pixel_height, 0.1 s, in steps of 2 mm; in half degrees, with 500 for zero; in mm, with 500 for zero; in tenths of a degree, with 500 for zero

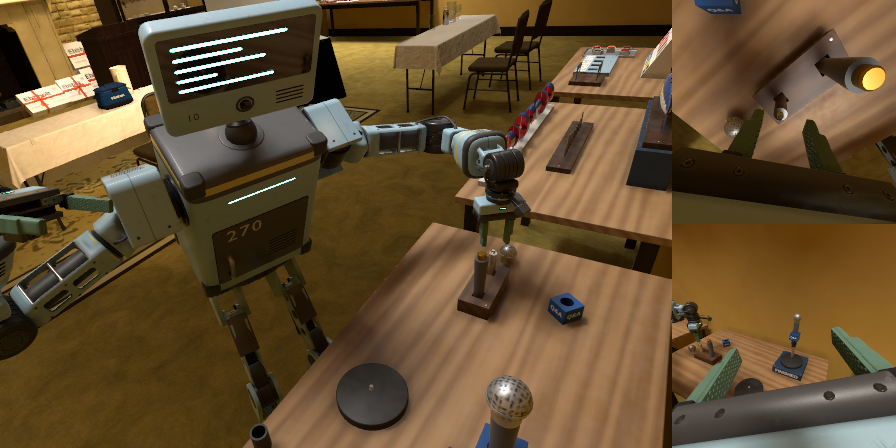R -400 271 518, 97 7 -22, -19 -30 -94, 110. L 341 664 916, -1 100 -1, -100 -1 -6, 49. Base. Camera 1600, -6 53 85, 99 11 0

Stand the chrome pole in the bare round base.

R072214664 L494241463500500499500 B500500500
